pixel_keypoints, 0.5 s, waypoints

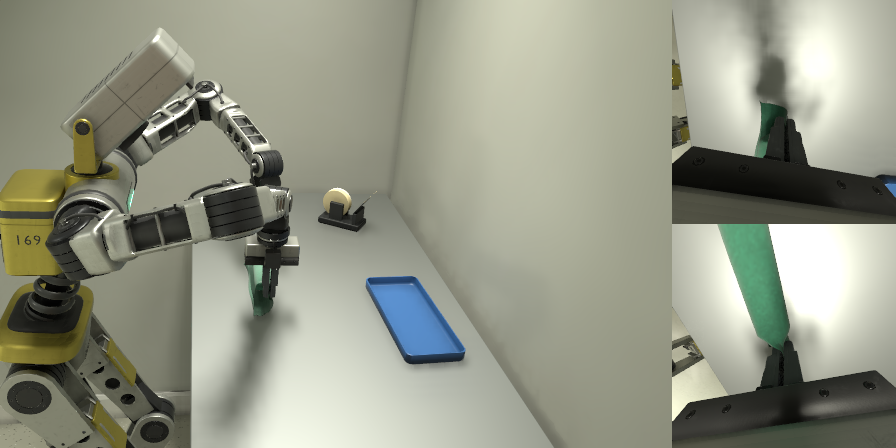R -143 143 1448, -10 91 41, 98 2 18, 3. L -178 50 1648, -9 91 41, 98 2 19, 3. Base. Camera 795, 9 -91 -41

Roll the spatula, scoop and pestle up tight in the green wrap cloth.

R471547519459620518473620519 L459484518459549517453549518 B500500500
